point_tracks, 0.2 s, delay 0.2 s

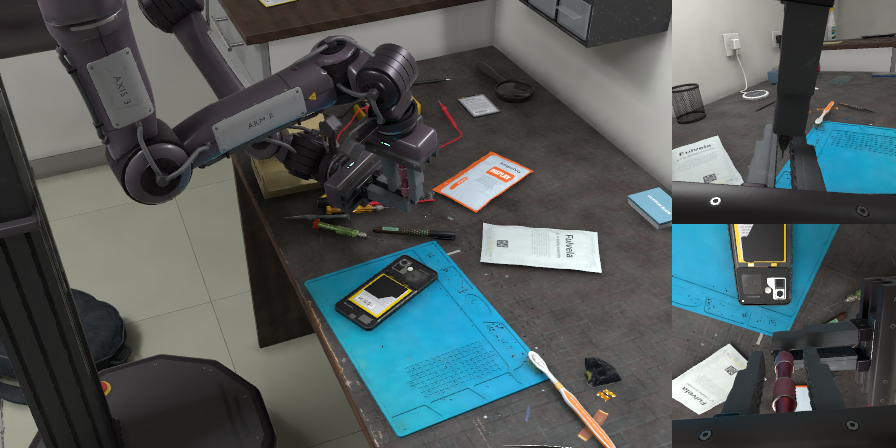R 105 -57 1216, 18 67 72, -76 -37 53, 31. L 109 -37 1239, 76 37 -53, -63 62 -47, 10. Camera 863, -4 -79 -61
0: (394.1, 125.4, 1.130)
1: (418.0, 191.5, 1.202)
2: (390.5, 179.9, 1.230)
10: (345.6, 172.5, 1.303)
11: (399.9, 204.9, 1.233)
12: (411.2, 193.2, 1.246)

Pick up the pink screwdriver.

0: (393.6, 125.9, 1.130)
1: (409.0, 188.5, 1.211)
2: (398.1, 183.9, 1.222)
10: (345.6, 172.4, 1.302)
11: (401.7, 202.7, 1.234)
12: (409.3, 194.8, 1.243)
